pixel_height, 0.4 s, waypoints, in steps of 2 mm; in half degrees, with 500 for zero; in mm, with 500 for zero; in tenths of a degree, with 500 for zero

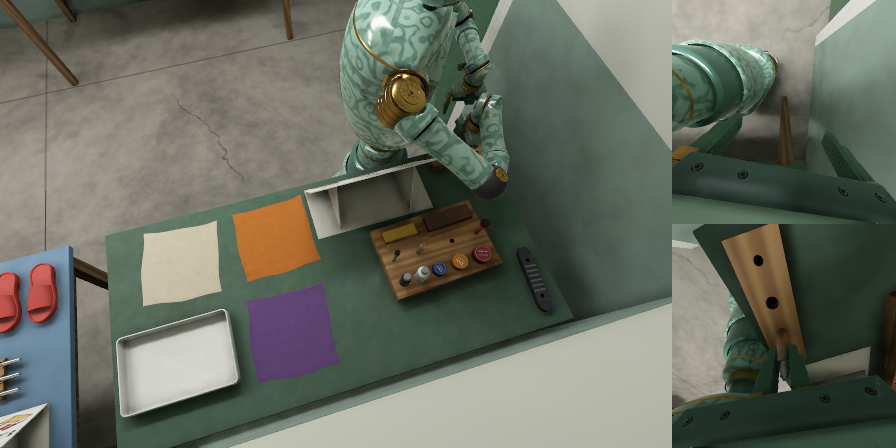R 411 1115 764, -24 97 -3, 15 0 -99, 15. L 471 1153 965, 0 100 0, 100 0 5, 110. Base. Camera 2000, 0 92 39, 100 0 0

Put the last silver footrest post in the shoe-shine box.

R456141462500499500485 L459108423 B500500500
